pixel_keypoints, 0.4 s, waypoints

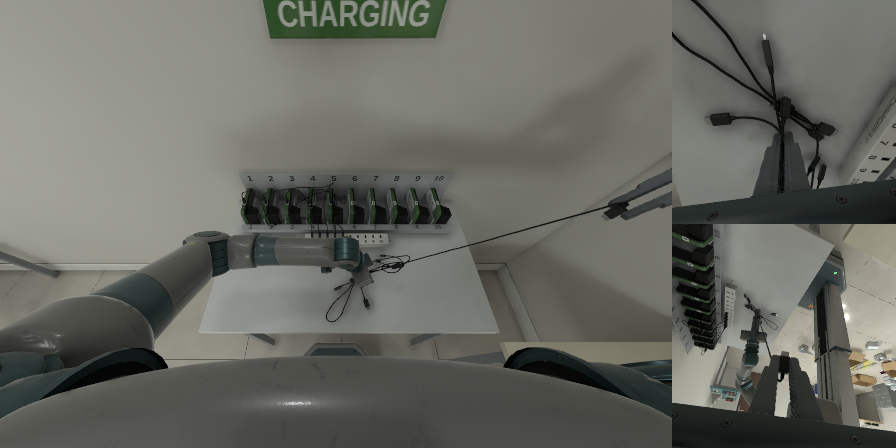R 521 -30 407, -68 55 49, 26 80 -54, 15. L 112 185 809, 34 42 84, -34 -78 53, 3. Base. Head 0 56. Camera 804, 0 -56 -83

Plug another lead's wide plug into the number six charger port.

R860422548766478531776490552 L522562494525561512533590478 B501500500 E501497
